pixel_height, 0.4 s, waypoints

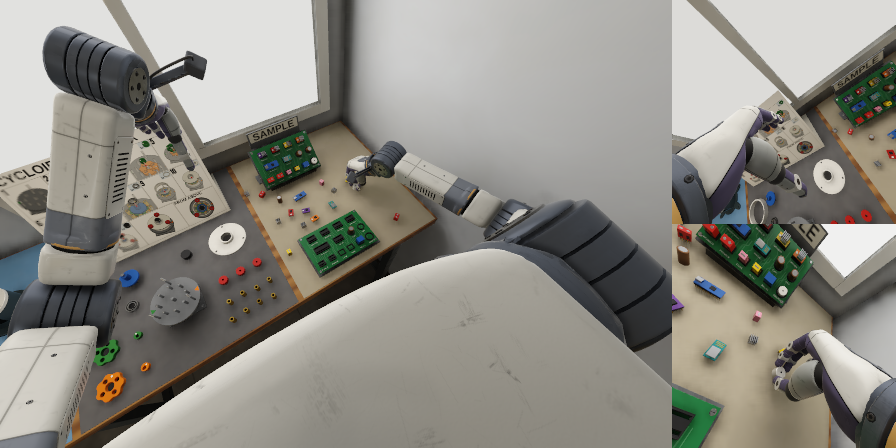R 67 658 551, 0 100 0, -53 0 85, 13, tips 15 33 124, 24 60 125, 6 60 126, -10 40 63, -21 39 56. L -313 354 396, 0 100 0, 53 0 -85, 96, tips 15 12 123, 21 -106 124, 4 -106 125, -13 -107 122, -28 -104 102. Base. Camera 689, 0 86 52, 100 0 0

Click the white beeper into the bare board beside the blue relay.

R359186078500500500487t501509498i499496499m500494498r500501495l500500497 L180146335
